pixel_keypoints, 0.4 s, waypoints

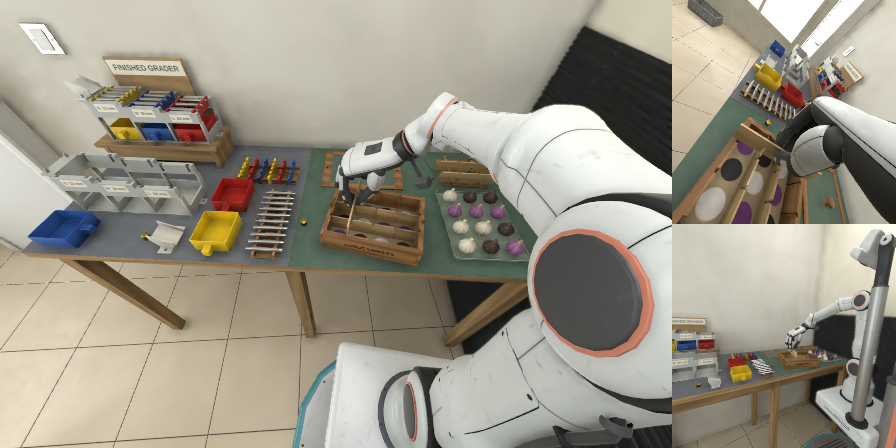R 53 -68 682, -7 54 84, -97 -24 7, 0, tips 21 57 176, 33 76 178, 9 76 178, -14 61 79, -31 60 72. Base. Camera 614, 0 -64 -77

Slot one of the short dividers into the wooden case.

R525413508t504526490i497488495m499489495r500501499l501500500
